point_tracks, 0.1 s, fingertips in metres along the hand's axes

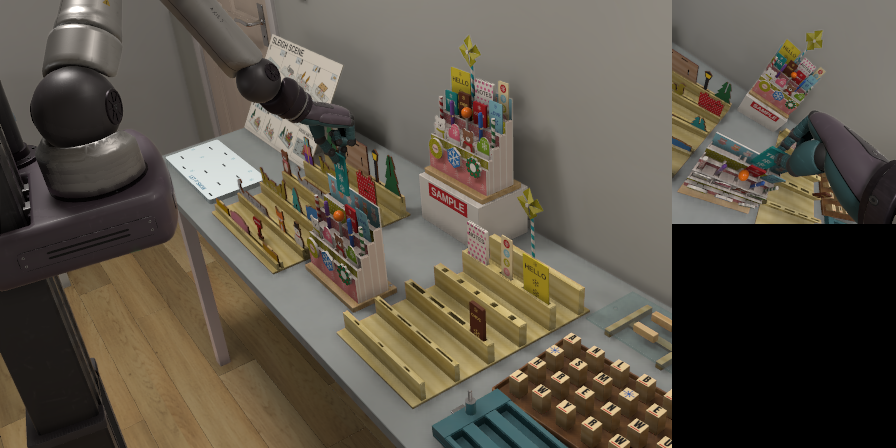R 5 -132 1445, 22 81 55, 87 -42 27, 0, tips 15 40 125, 16 54 126, 7 44 67, -10 41 59, -21 40 54. Base. Camera 917, -13 -85 -51
0: (323.3, 97.9, 1.379)
1: (333.0, 156.3, 1.442)
2: (342.1, 152.2, 1.448)
3 thumb: (0.015, 0.040, 0.125)
4 index: (0.016, 0.054, 0.126)
5 middle: (0.007, 0.044, 0.067)
6 ring: (-0.010, 0.041, 0.059)
7 little: (-0.021, 0.040, 0.054)
base: (0.000, 0.000, 0.000)

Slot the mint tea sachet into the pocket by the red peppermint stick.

0: (311.7, 100.2, 1.434)
1: (319.7, 156.9, 1.496)
2: (328.5, 153.3, 1.501)
3 thumb: (0.016, 0.048, 0.122)
4 index: (0.018, 0.046, 0.124)
6 ring: (-0.010, 0.041, 0.060)
